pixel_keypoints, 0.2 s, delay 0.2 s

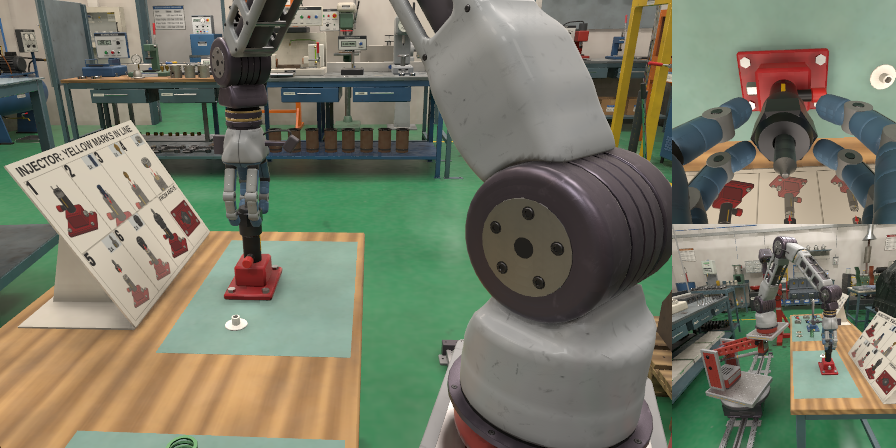R -152 -21 904, 0 94 34, -8 34 -94, 44, tips 18 -30 146, 18 30 147, -18 30 147, -18 -30 146. Base. Camera 432, -1 -94 -34

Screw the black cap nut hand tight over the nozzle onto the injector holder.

R409380500417473495410488505t500504501i500494500m500495500r500505500 B500500500
